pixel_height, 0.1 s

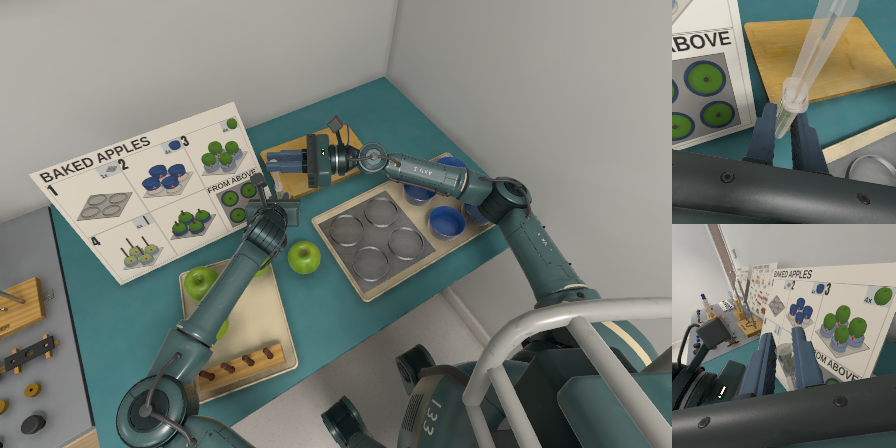R -123 531 462, -100 0 -6, -6 1 100, 17. L -121 654 457, 0 58 81, 100 -1 0, 15. Base. Camera 774, 2 86 51, 100 -2 0

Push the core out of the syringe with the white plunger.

R273167223500500500483 L280197119500500500485 B500500500
